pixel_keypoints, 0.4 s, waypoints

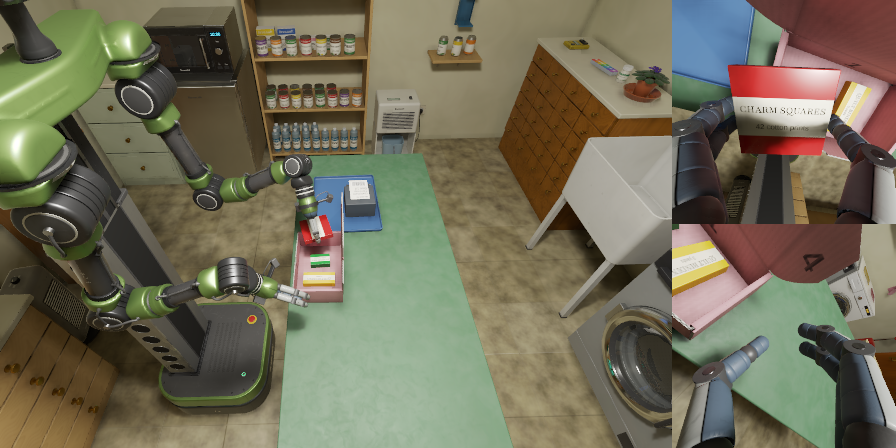R -104 220 1006, 82 38 42, 49 -11 -87, 32, tips 0 -25 145, 12 24 147, -12 24 146. L -73 13 1202, 14 66 74, 22 71 -67, 94, tips 0 55 146, 12 -57 147, -12 -56 147. Base. Camera 1870, -1 -67 -74

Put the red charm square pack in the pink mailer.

R426592500461610496466612504t500500500i500499500m500499499 L476498458479551464481517458t500489501i500511501m500510501 B500500500
